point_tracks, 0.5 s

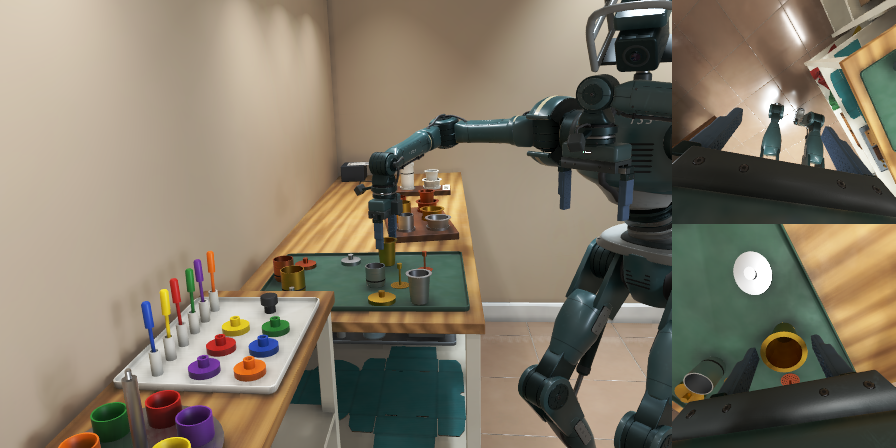R 136 45 1598, 6 97 25, 48 -25 84, 74. L 474 -29 1093, 7 96 26, -53 -19 83, 110. Base. Camera 536, -7 -96 -26
0: (383.6, 196.1, 1.568)
1: (378.0, 244.4, 1.559)
2: (392.1, 234.9, 1.638)
10: (595.0, 142.1, 1.062)
11: (562.1, 201.5, 1.147)
12: (624.7, 213.2, 1.039)
base: (0.000, 0.000, 0.000)

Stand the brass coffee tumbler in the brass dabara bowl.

0: (383.4, 193.6, 1.566)
1: (379.6, 240.7, 1.567)
2: (390.4, 233.6, 1.627)
